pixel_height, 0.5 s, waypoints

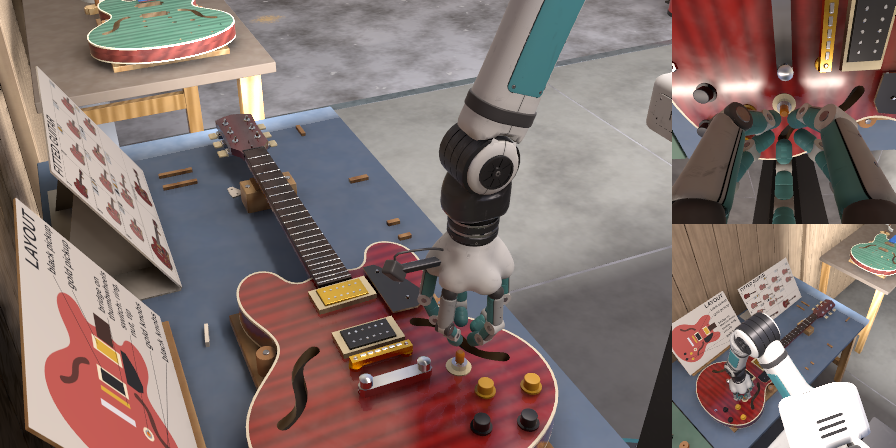R 144 668 737, 0 100 0, 59 0 80, 21, tips 0 -19 146, 18 -5 146, 11 15 146, -11 15 146, -18 -5 147. Base. Camera 802, -2 56 83, 100 3 0

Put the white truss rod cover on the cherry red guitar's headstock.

R463322142500499499501t500499500i500500500m501501501r499501500l499500500 B500499500
